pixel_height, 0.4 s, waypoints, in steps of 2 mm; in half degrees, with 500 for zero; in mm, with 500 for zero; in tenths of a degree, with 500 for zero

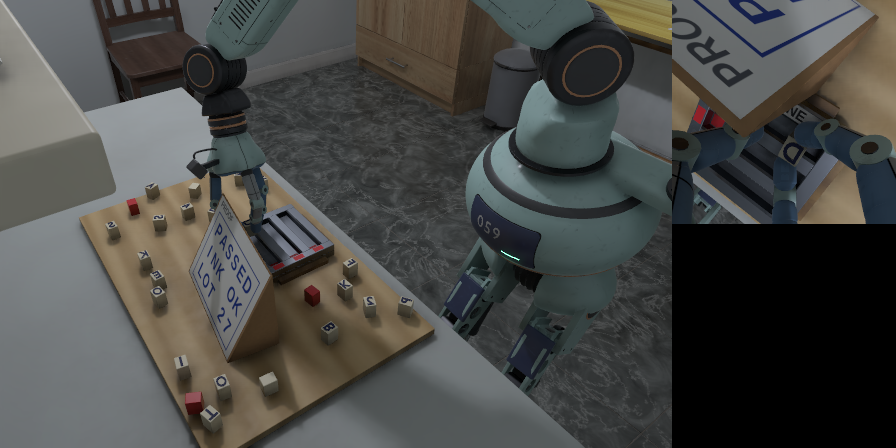R -147 562 712, 15 93 -34, -51 37 78, 26, tips 0 -25 146, 15 9 147, -16 10 147. Base. Camera 1429, 0 62 78, 100 0 0

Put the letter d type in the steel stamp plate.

R249225430500500500485t500500500i492500497m508499497 B500500500
